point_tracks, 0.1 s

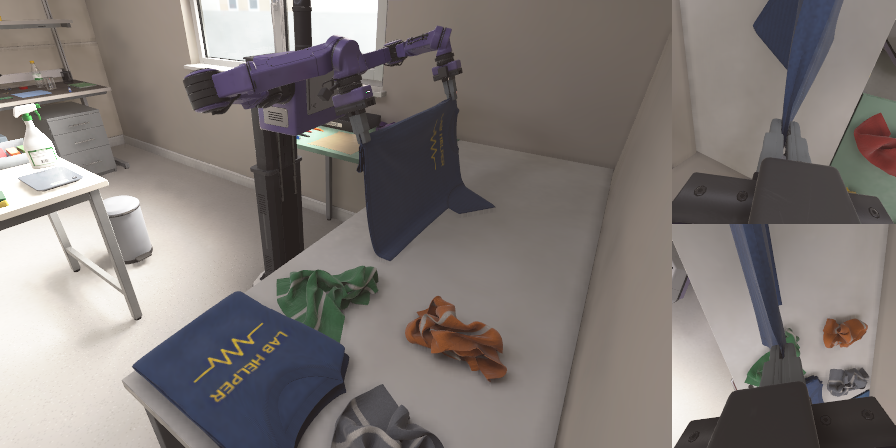R 72 -224 976, 29 91 30, 76 -3 -64, 4. L 439 -480 1416, 29 91 30, -76 3 65, 8. Base. Camera 1416, 0 -86 -50
0: (350.0, 90.5, 0.940)
1: (359.0, 138.0, 0.983)
2: (366.3, 136.5, 0.968)
10: (444.7, 63.3, 1.381)
11: (447.5, 97.1, 1.425)
12: (454.6, 95.3, 1.407)
base: (0.000, 0.000, 0.000)

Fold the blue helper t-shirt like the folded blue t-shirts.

0: (342.4, 75.0, 0.935)
1: (353.6, 123.1, 0.974)
2: (360.1, 121.1, 0.960)
10: (439.9, 52.8, 1.375)
11: (444.1, 86.9, 1.417)
12: (451.2, 84.6, 1.398)
